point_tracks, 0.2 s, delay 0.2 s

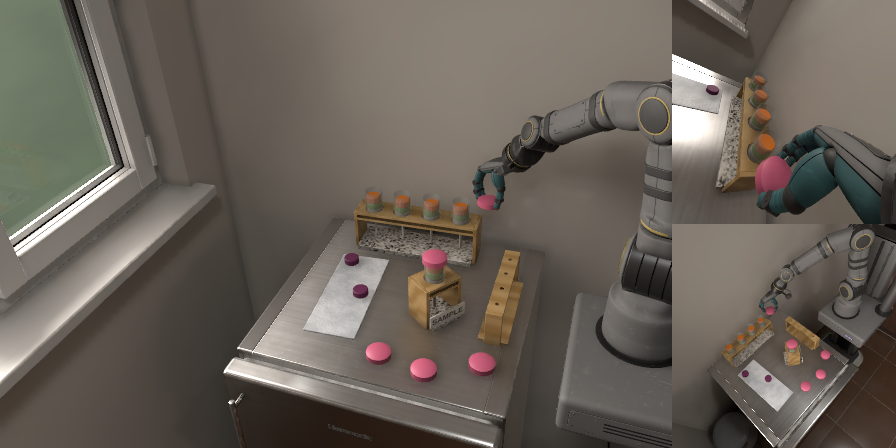R 333 -56 1369, -1 86 51, -48 -45 75, 42, tips 13 9 105, 18 63 105, 3 64 105. Base. Camera 906, -8 -83 -55
0: (494.1, 147.3, 1.308)
1: (496.1, 203.7, 1.346)
2: (477.4, 192.0, 1.392)
3: (0.013, 0.009, 0.105)
4: (0.018, 0.063, 0.105)
5: (0.003, 0.064, 0.105)
base: (0.000, 0.000, 0.000)

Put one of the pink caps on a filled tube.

0: (471.1, 136.8, 1.333)
1: (468.4, 191.6, 1.374)
2: (455.9, 182.6, 1.411)
3: (0.014, 0.033, 0.101)
4: (0.017, 0.049, 0.102)
5: (0.004, 0.055, 0.103)
